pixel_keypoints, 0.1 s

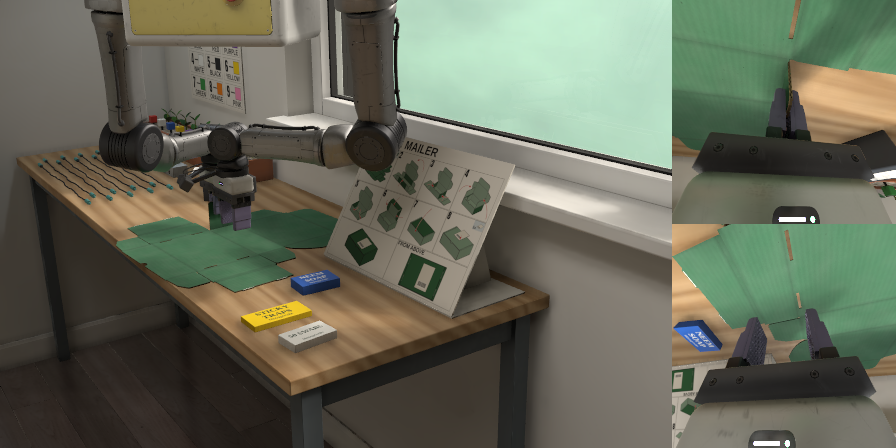R -216 -8 1767, 3 95 31, -54 -25 81, 50. L -286 -40 2026, 3 95 32, -59 -24 77, 2. Base. Camera 1421, -3 -95 -31

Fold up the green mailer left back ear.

R396412500 L383405498383473502391479492
